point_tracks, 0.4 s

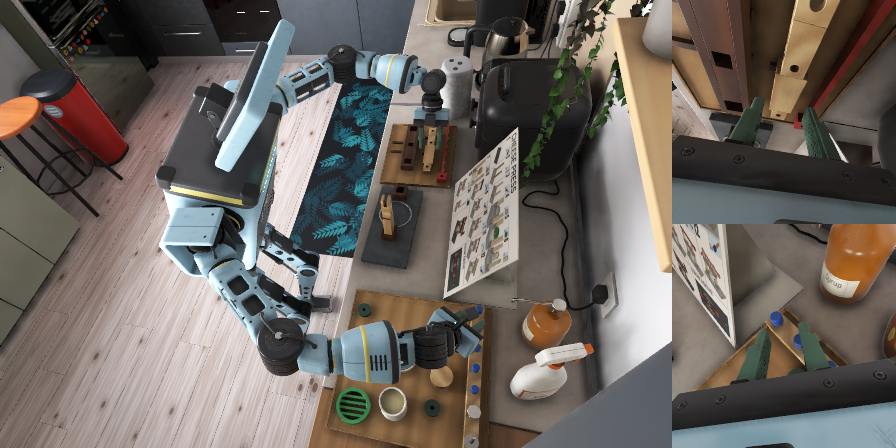R 334 234 1027, 66 -11 74, 67 53 -52, 34. L 319 -269 1429, 5 88 48, 95 11 -29, 46. Base. Camera 2028, -17 -56 -81
0: (448.6, 333.3, 0.938)
1: (462.2, 311.4, 1.041)
2: (480.6, 325.6, 1.013)
10: (430.9, 108.5, 1.371)
11: (438.6, 144.5, 1.419)
12: (418.8, 143.5, 1.438)
base: (0.000, 0.000, 0.000)

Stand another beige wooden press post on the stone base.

10: (430.8, 115.7, 1.394)
11: (438.6, 150.6, 1.444)
12: (419.1, 149.6, 1.464)
